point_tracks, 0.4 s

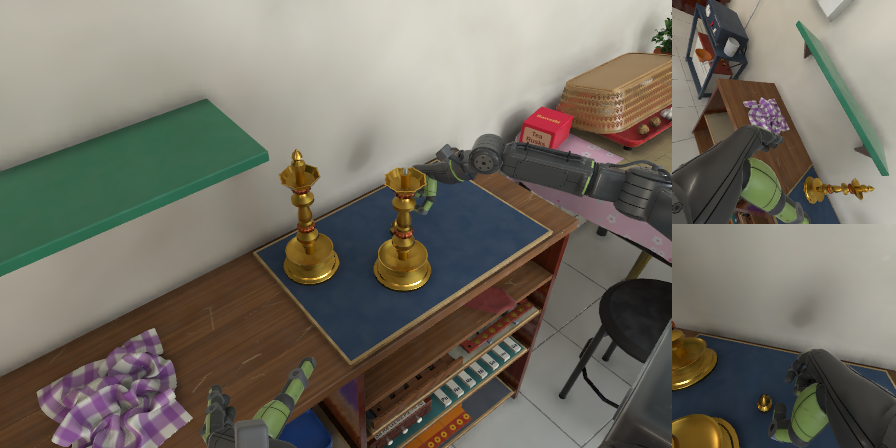R 162 -40 1183, -42 83 37, -51 -55 65, 18, tips 17 24 107, 17 70 108, 6 43 74, -10 40 66, -21 39 60. L -84 177 577, 8 -47 88, 88 -38 -28, 96, tips 15 12 123, 21 -106 124, 4 -106 125, -13 -107 122, -28 -104 102. Base. Camera 841, -6 -75 -66
0: (431.4, 159.7, 1.138)
1: (410.9, 210.1, 1.171)
2: (400.9, 201.2, 1.196)
3: (0.017, 0.024, 0.107)
4: (0.017, 0.070, 0.108)
5: (0.006, 0.043, 0.074)
6: (-0.010, 0.040, 0.066)
7: (-0.021, 0.039, 0.060)
10: (232.5, 479.6, 0.471)
11: (304.9, 366.6, 0.561)
12: (217.0, 396.8, 0.593)
13: (0.015, 0.012, 0.123)
14: (0.021, -0.106, 0.124)
15: (0.004, -0.106, 0.125)
16: (-0.013, -0.107, 0.122)
17: (-0.028, -0.104, 0.102)
base: (0.000, 0.000, 0.000)

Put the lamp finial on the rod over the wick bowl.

0: (424.9, 172.8, 1.151)
1: (405.6, 222.6, 1.184)
2: (395.7, 213.8, 1.208)
7: (-0.021, 0.039, 0.059)
10: (232.5, 479.8, 0.471)
11: (304.9, 366.7, 0.561)
12: (217.0, 396.9, 0.593)
